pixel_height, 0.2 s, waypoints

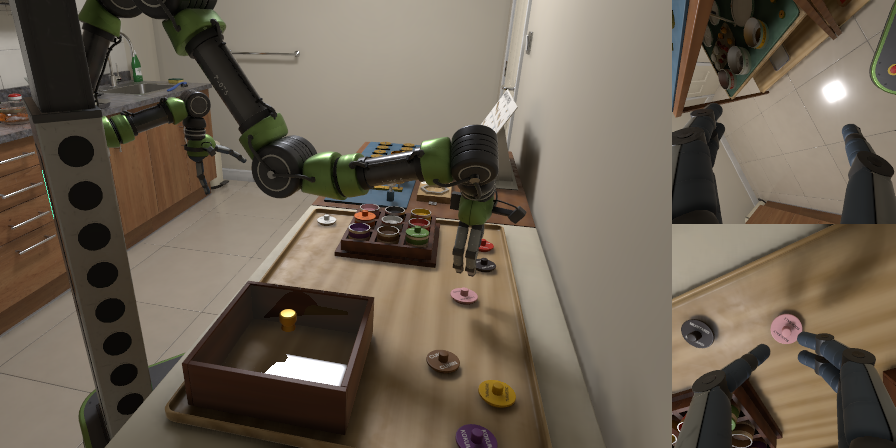R 256 423 799, 0 100 0, -48 0 -88, 30, tips 0 -24 146, 12 23 147, -12 22 146. L -351 453 1436, 47 82 32, -68 57 -46, 126, tips 0 75 145, 12 -74 147, -12 -74 147. Base. Camera 510, 0 40 92, 100 -1 0

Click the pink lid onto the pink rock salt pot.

R468261087500500500499t500499500i500500500m500500500 L223173056 B500500500
